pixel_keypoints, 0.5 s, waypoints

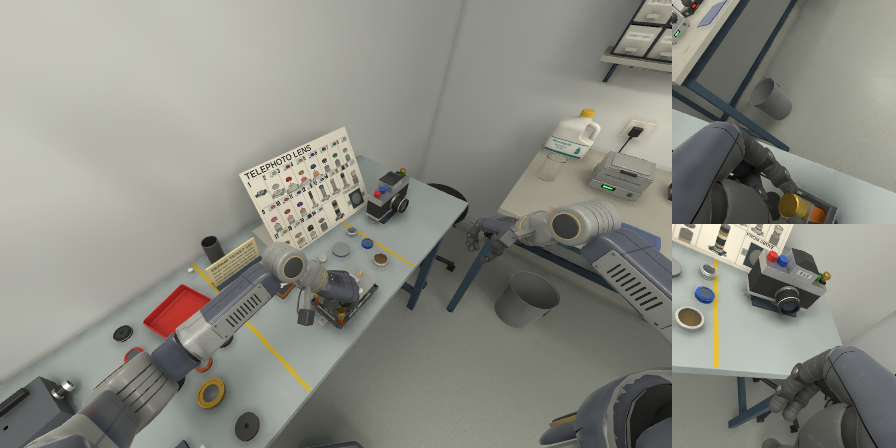R 345 68 650, 0 70 71, -28 -68 68, 21, tips 14 29 124, 23 64 125, 7 65 125, -10 40 66, -21 39 60. L 15 214 670, 0 71 71, -98 13 -13, 8, tips 12 -29 125, 19 -59 126, 7 -45 70, -9 -41 62, -22 -40 56. Base. Camera 701, 0 -71 -71

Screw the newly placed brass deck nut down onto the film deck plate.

R663487500t500500500i500500501m500500500r500500500l500501499 L506587500501628501508626499t491494500i509506500m500500499r500500501l501500499 B500500500
